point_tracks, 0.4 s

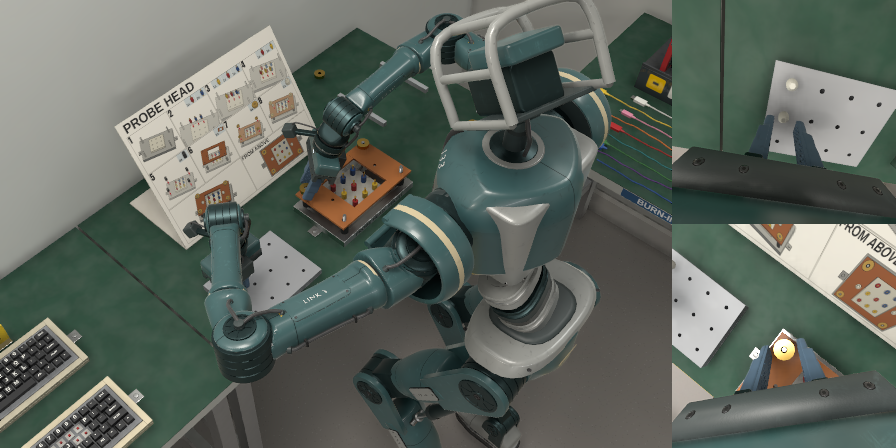R -60 -79 1700, -35 62 70, -13 -77 62, 36. L -194 124 1570, 1 63 78, 68 -58 46, 28. Base. Camera 1357, -1 -62 -78
0: (325.9, 146.8, 1.616)
1: (308.0, 195.7, 1.683)
2: (305.2, 176.1, 1.718)
10: (229.1, 249.5, 1.477)
11: (245.0, 278.8, 1.581)
12: (226.9, 293.9, 1.559)
base: (0.000, 0.000, 0.000)

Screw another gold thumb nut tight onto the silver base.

0: (309.1, 146.0, 1.608)
1: (307.2, 196.2, 1.682)
2: (304.1, 176.7, 1.717)
